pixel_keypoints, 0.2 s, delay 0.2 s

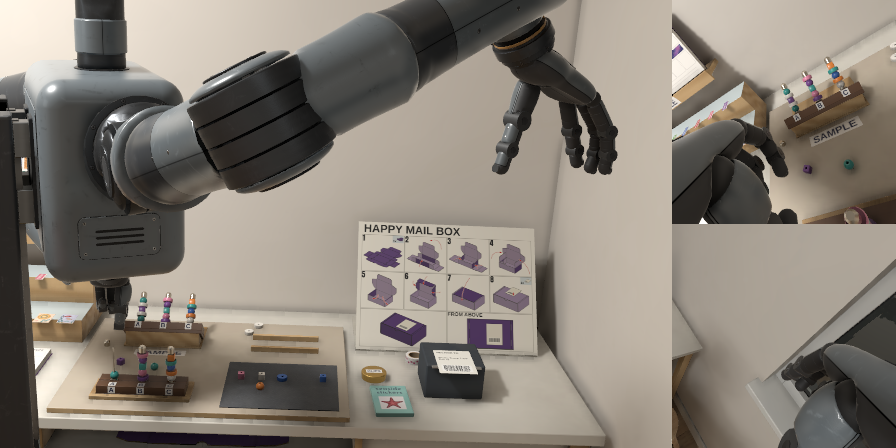R 242 -73 909, -5 96 28, 91 -7 40, 96, tips 17 -13 122, 29 106 123, 6 107 125, -18 107 121. L -419 192 1515, -4 96 28, 31 27 -91, 18, tips 17 -22 107, 26 -70 109, 6 -43 74, -13 -40 66. Base. Camera 782, 5 -96 -28

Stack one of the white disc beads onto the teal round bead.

R719248501665408501745402501t500500500 L319551547322639547319629546t500500500i501500500m500500500r500500500 B500500500
